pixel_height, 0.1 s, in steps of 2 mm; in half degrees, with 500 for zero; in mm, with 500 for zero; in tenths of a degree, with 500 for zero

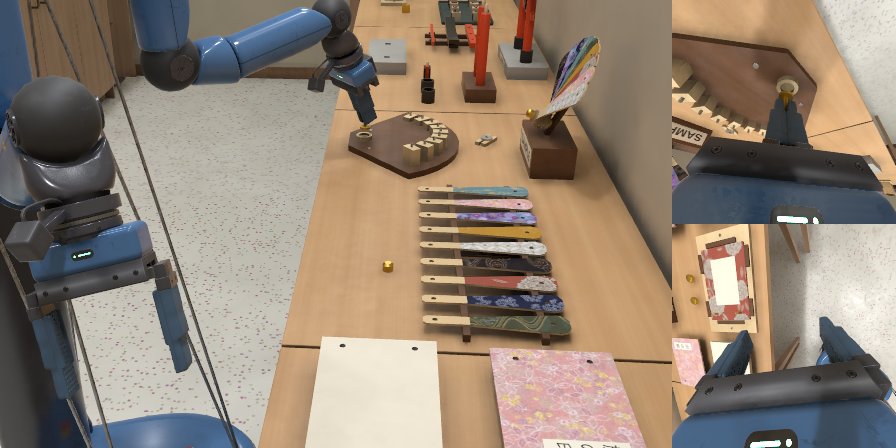R -188 443 583, 23 91 -35, -97 22 -7, 94. L 61 553 1549, 32 92 21, -55 0 83, 4. Base. Camera 1435, 0 46 89, 100 0 0

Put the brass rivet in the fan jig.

L365115439500500500496 B500500500
